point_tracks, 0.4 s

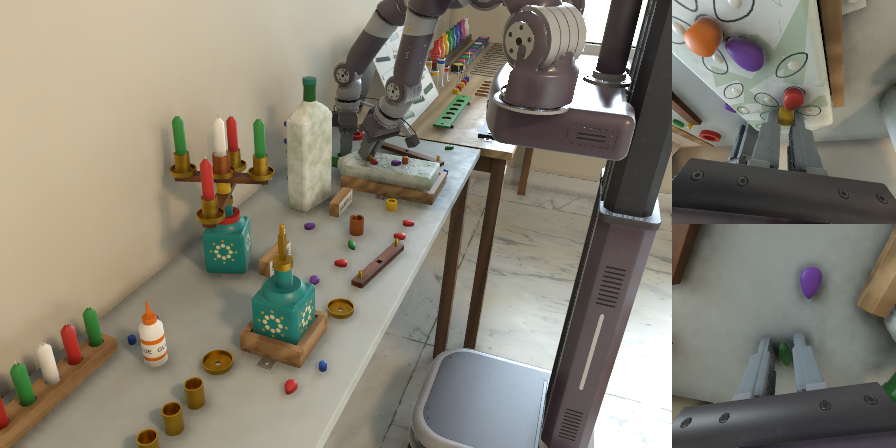R 28 -204 1688, -2 87 49, 7 49 -87, 24. L 79 -182 1515, -32 55 77, -79 29 -54, 15. Base. Camera 659, 2 -87 -49
0: (346.2, 109.3, 1.630)
1: (344.2, 147.5, 1.707)
2: (345.6, 153.5, 1.669)
10: (384.7, 118.3, 1.423)
11: (361.0, 152.5, 1.506)
12: (371.5, 149.5, 1.524)
base: (0.000, 0.000, 0.000)

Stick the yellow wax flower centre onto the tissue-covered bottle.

0: (346.3, 109.4, 1.630)
1: (344.5, 148.6, 1.701)
2: (345.5, 152.6, 1.676)
10: (384.7, 118.4, 1.423)
11: (359.1, 153.2, 1.502)
12: (373.5, 149.0, 1.528)
